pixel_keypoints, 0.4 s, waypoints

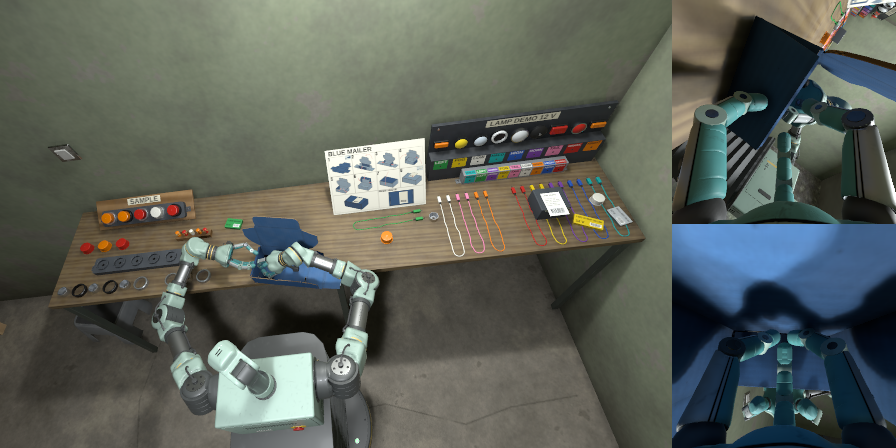R -307 183 1560, -67 29 68, -47 54 -69, 7, tips 0 -14 147, 12 7 147, -6 5 145. L -340 151 1517, 96 22 16, 21 -98 4, 49, tips 0 32 147, 32 -11 145, -28 -16 147. Base. Camera 2238, -10 -54 -83

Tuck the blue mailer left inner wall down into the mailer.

R442556503430560509423571499t500496501i506499502m475513508 L390547507422546503418566503t500500500i488499501m500500500 B500500500
